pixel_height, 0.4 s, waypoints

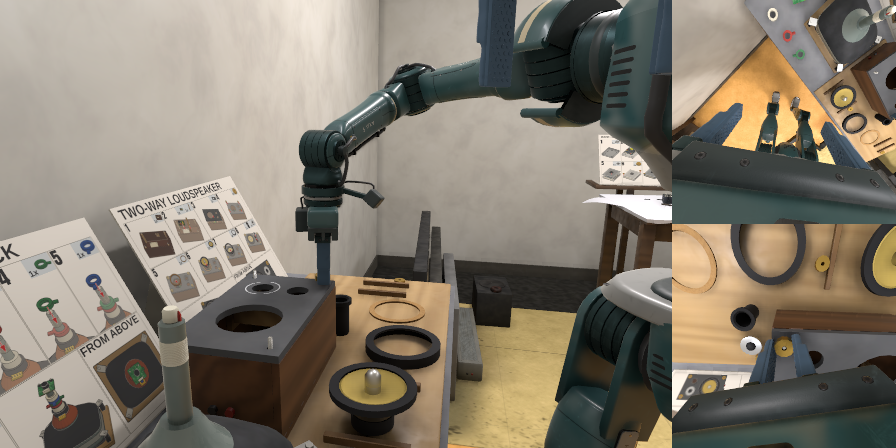R -23 267 766, -1 100 0, 2 0 -100, 23. L 132 -27 285, 0 100 0, -38 0 93, 110. Base. Camera 417, 0 23 97, 100 1 0

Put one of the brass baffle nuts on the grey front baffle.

R321274149499610500477 L566059444
